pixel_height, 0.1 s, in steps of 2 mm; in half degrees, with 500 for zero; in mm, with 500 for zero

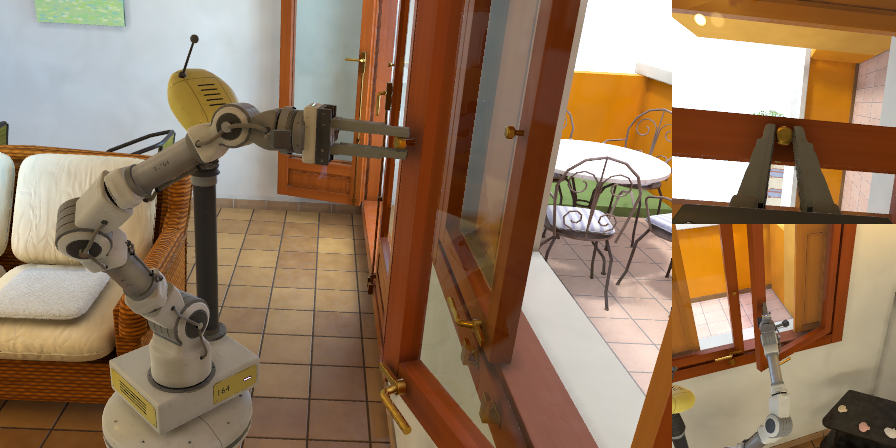R 103 219 849, 97 0 -23, 0 100 0, 20. Camera 1719, 2 38 93, 100 -5 0

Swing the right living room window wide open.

R361146749500504500480
